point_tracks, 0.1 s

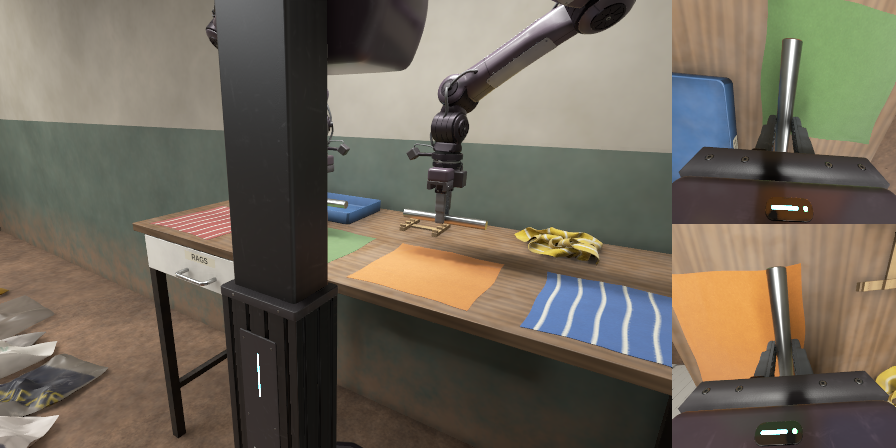R 254 -17 944, -1 96 28, 56 -23 80, 22. L -55 -74 1139, 0 96 27, -55 23 -80, 22. Base. Camera 1202, 0 -96 -28
0: (445.4, 165.8, 0.911)
1: (438.1, 217.7, 0.928)
2: (444.1, 214.0, 0.961)
10: (315.5, 155.6, 1.106)
11: (311.6, 198.7, 1.123)
12: (320.1, 196.2, 1.156)
base: (0.000, 0.000, 0.000)

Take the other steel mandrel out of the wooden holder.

0: (445.5, 165.0, 0.910)
1: (439.8, 216.1, 0.935)
2: (442.7, 214.3, 0.951)
10: (315.6, 155.0, 1.105)
11: (313.9, 197.5, 1.131)
12: (318.0, 196.3, 1.147)
base: (-0.018, -0.022, 0.000)
